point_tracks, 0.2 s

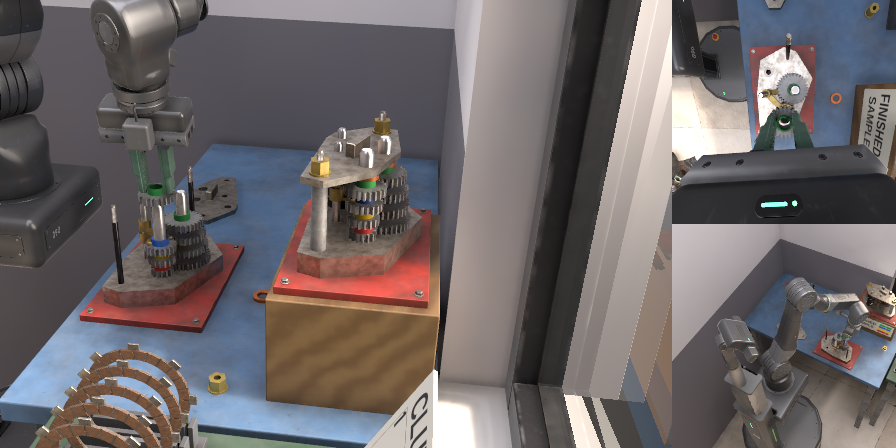R -243 -56 997, -2 79 61, 100 6 -5, 23. Base. Camera 566, 3 -90 -44
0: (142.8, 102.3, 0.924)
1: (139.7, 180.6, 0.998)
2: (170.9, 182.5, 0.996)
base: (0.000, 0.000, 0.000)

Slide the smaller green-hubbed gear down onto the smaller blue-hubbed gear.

0: (142.5, 104.2, 0.925)
1: (147.8, 182.8, 0.998)
2: (162.3, 183.7, 0.997)
